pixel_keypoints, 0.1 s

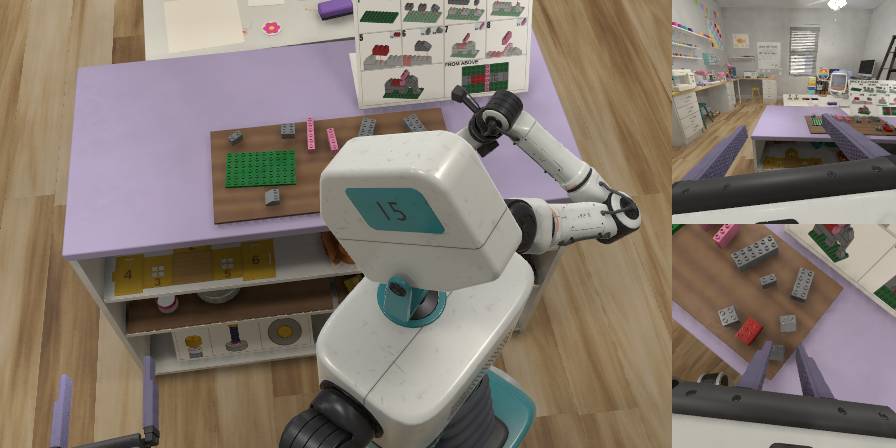R 260 -146 1638, -21 26 94, 79 -53 32, 42. L -363 240 1174, -14 -78 61, 97 -23 -6, 128. Base. Camera 2182, -1 -53 -85

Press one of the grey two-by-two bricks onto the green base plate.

R636370499605411500625390499 L269832500 B500500500
